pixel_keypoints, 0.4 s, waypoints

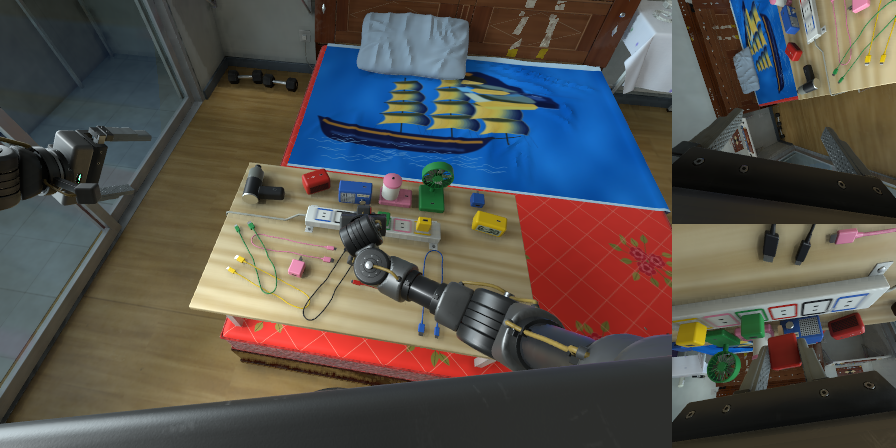R 78 -21 893, 12 -23 97, -99 -5 11, 37. L -374 -111 598, 37 -24 90, -52 75 42, 110. Base. Head -5 57. Camera 1612, 0 -55 -84

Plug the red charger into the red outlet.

R526498516535486515519482512 L224418500 B500500500
